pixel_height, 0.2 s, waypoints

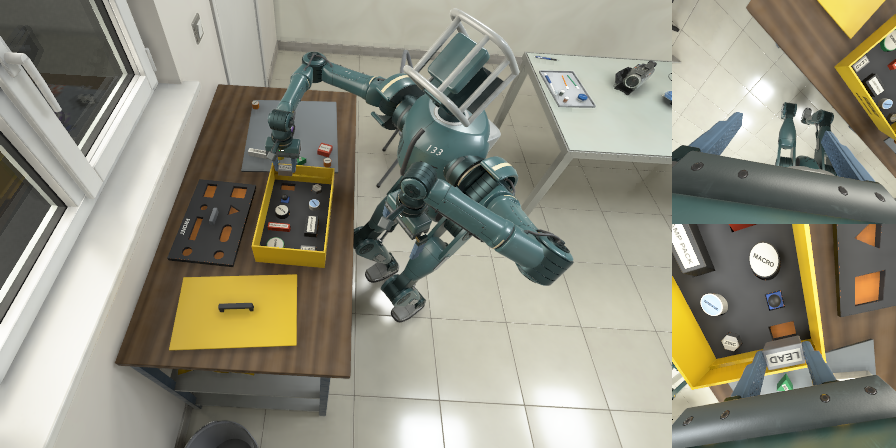R -138 983 928, 1 100 0, -100 1 9, 50. L 194 784 517, 0 100 0, -49 0 87, 110. Base. Camera 1107, 3 82 57, 100 -4 0

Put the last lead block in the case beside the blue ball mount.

R285173090500500500492 L399235323 B500500500
